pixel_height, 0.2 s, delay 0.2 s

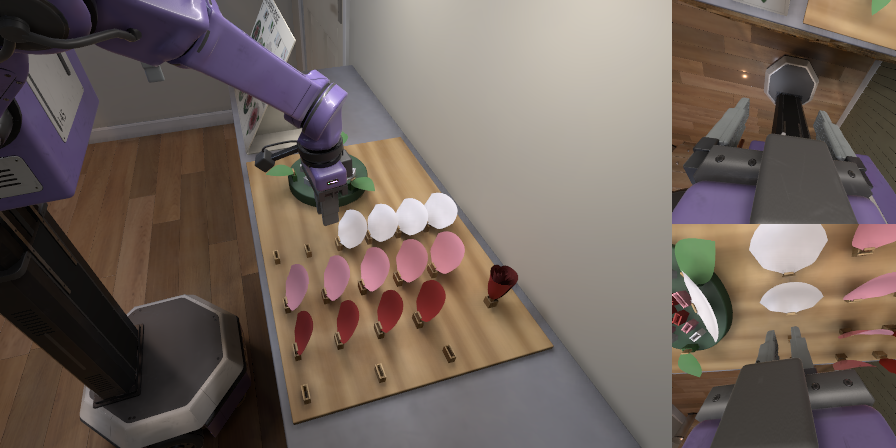R -21 463 493, 5 100 3, 35 1 -94, 21. L -360 299 749, 0 100 0, 30 0 -95, 94. Base. Camera 557, -1 71 71, 100 1 0

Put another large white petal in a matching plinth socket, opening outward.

R327230059500510500500 L155063257
